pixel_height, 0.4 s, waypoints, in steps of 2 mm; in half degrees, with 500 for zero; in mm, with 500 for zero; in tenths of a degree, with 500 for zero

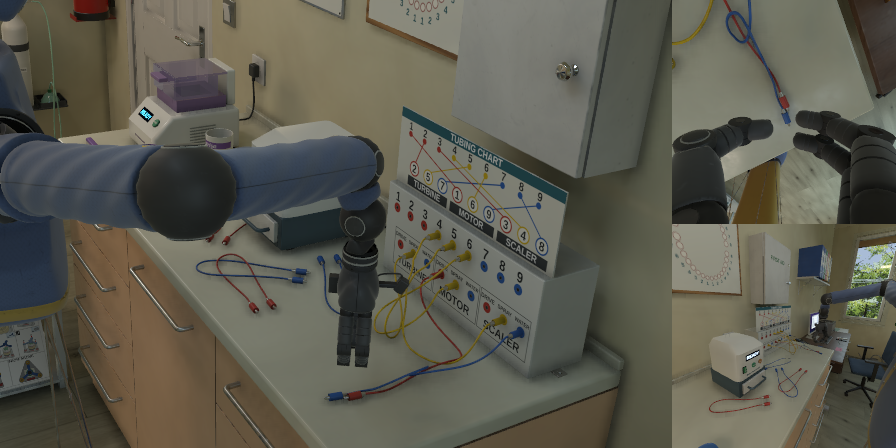R 78 910 1366, 0 100 1, -7 1 -100, 24, tips 0 -24 159, 15 23 160, -15 22 160. Base. Camera 1909, 2 44 90, 100 -5 0

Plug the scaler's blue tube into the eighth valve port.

R324383471500449500500t500500500i500500500m500500500 B500500500
